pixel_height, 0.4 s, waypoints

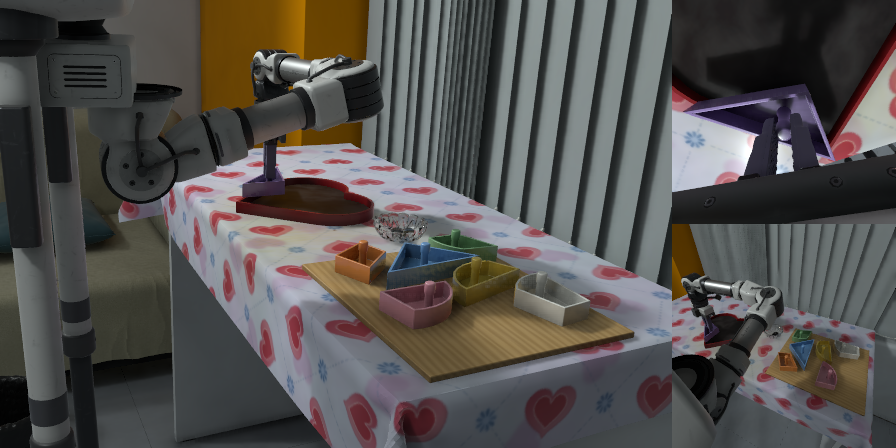R -127 382 1517, -1 100 0, 25 0 -97, 15. Base. Camera 456, 1 31 95, 100 -4 0

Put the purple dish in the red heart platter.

R268174066500500501493
